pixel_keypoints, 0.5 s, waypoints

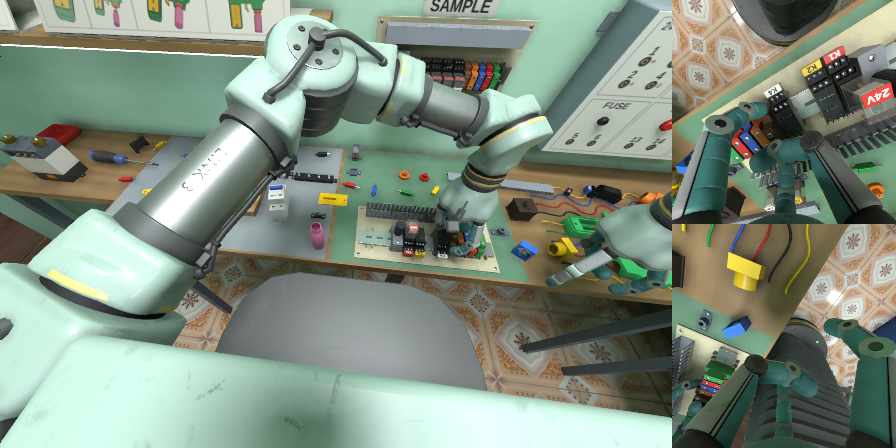R 433 80 420, 0 58 82, -13 81 -57, 78, tips 0 26 106, 50 29 147, -50 29 147. L 238 27 507, -1 65 76, -99 -10 8, 45, tips 0 -27 106, 29 -13 149, -30 -12 149. Base. Head 7 55. Camera 470, 0 -58 -82

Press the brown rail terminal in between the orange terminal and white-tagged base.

R813510500727528503754607496t500500499i500500500m500500500 L634467485596519501620522503t500500499i485502497m515502496 B500500500
